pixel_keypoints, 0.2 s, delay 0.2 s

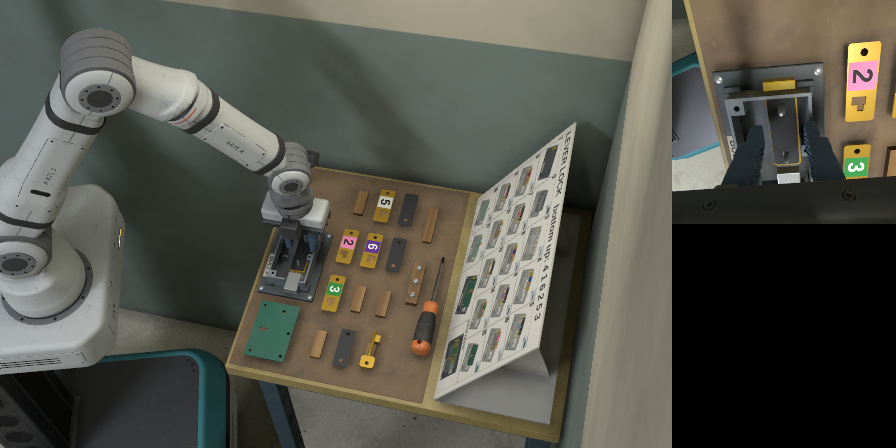R -62 34 1789, 8 56 83, 96 17 -20, 34. Base. Camera 1544, -8 -55 -83

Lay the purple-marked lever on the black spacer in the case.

R458468498449519498480528497 B500500500
